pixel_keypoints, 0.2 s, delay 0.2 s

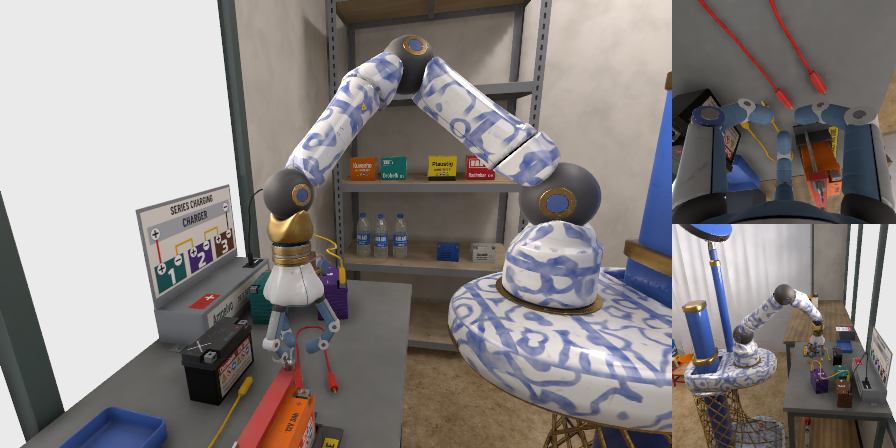R -61 204 543, 3 99 15, 53 11 -84, 27, tips 0 -22 132, 18 11 132, -19 11 133. Base. Camera 393, -4 -97 -26

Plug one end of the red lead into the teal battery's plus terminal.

R459601491455698495469721487t500500500i500500500m500500500 B500500500
